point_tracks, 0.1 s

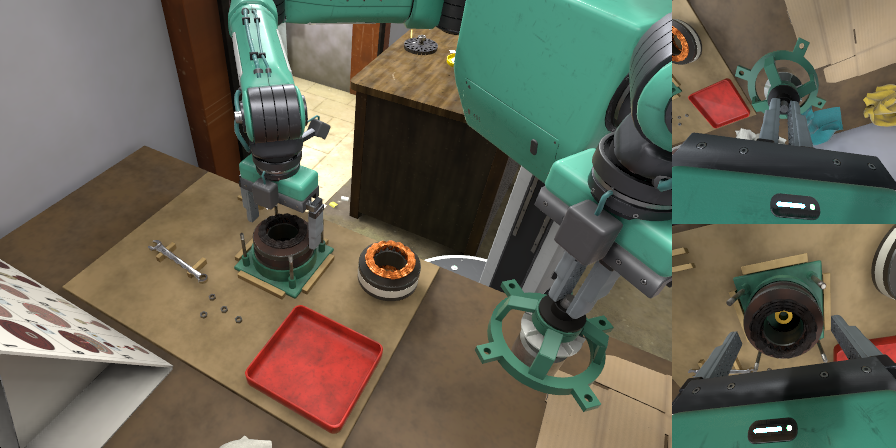R -86 4 763, -2 71 70, 87 36 -34, 110. L 212 64 421, -1 72 69, 46 62 -63, 11. Base. Camera 1446, 2 -72 -69
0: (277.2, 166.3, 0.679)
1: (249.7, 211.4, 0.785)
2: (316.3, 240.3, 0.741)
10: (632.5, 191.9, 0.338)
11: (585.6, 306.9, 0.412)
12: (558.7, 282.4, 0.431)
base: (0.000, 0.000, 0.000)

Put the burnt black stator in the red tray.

0: (278.1, 175.9, 0.691)
1: (250.9, 219.2, 0.797)
2: (316.4, 248.0, 0.753)
10: (634.5, 188.1, 0.336)
11: (582.1, 299.9, 0.413)
12: (564.5, 283.9, 0.426)
